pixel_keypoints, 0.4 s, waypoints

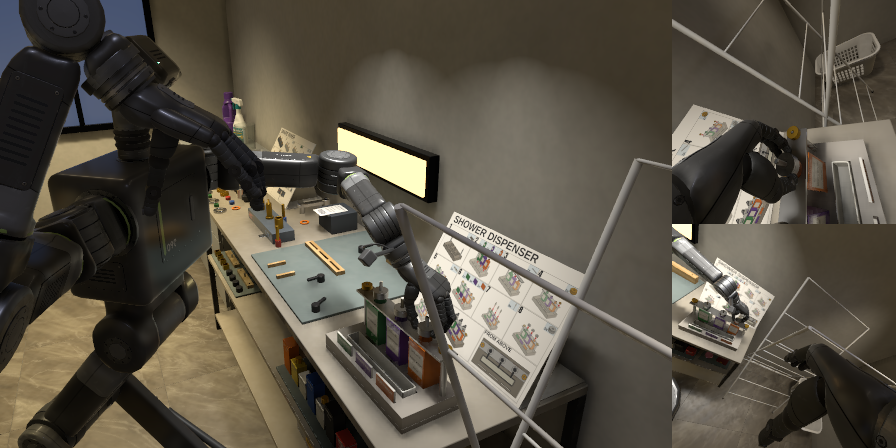R -154 -27 581, 2 93 37, 97 -11 22, 96, tips 15 -12 123, 21 106 124, 4 106 125, -13 107 122, -28 104 102. L 180 205 1007, 3 92 38, -84 -19 51, 28, tips 16 -26 124, 24 -68 125, 6 -69 125, -10 -41 57, -21 -41 52. Base. Camera 736, -2 -93 -37

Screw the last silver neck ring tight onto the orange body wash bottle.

R354306500315471499417456499t500500500 L591572500584645502592657498t500484496i499509498m500509497r499498499l500500500 B500500500
